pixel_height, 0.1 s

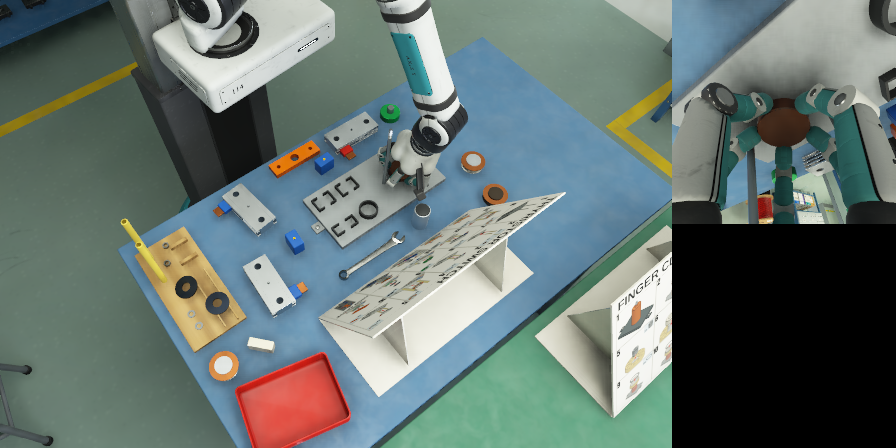R 146 987 696, -19 95 25, -57 -31 76, 45, tips 0 -30 147, 28 -9 146, 18 25 146, -18 25 146, -29 -10 146. Base. Camera 1025, 0 87 49, 100 0 0

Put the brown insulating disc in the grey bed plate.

R400168038500500500501t500499500i500501500m500501500r500501500l499500500 B500500500
